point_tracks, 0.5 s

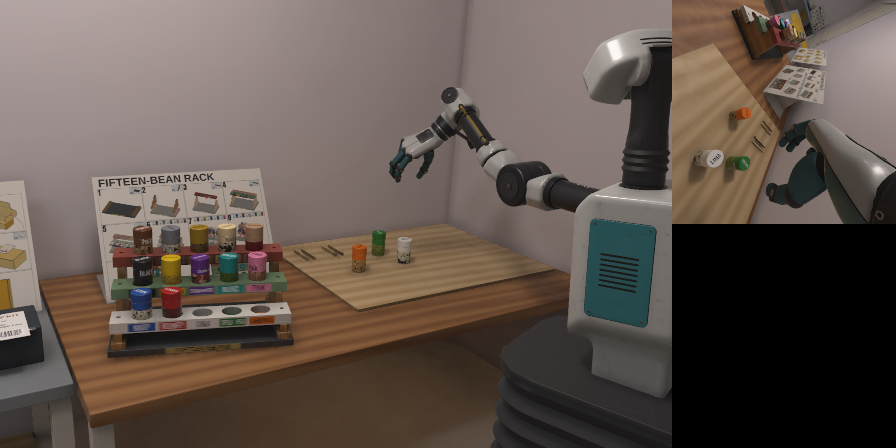R 196 -132 1738, -24 72 65, -90 9 -43, 56, tips 15 11 124, 24 82 125, 7 82 125, -10 40 66, -21 39 60. Base. Camera 612, 4 -96 -28
0: (421.9, 138.4, 1.660)
1: (419.3, 173.4, 1.754)
2: (395.4, 175.1, 1.721)
3: (0.015, 0.011, 0.124)
4: (0.024, 0.082, 0.125)
5: (0.007, 0.082, 0.125)
6: (-0.010, 0.040, 0.066)
7: (-0.021, 0.039, 0.060)
base: (0.000, 0.000, 0.000)

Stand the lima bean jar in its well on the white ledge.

0: (421.2, 157.4, 1.671)
1: (418.6, 191.3, 1.765)
2: (394.9, 193.3, 1.733)
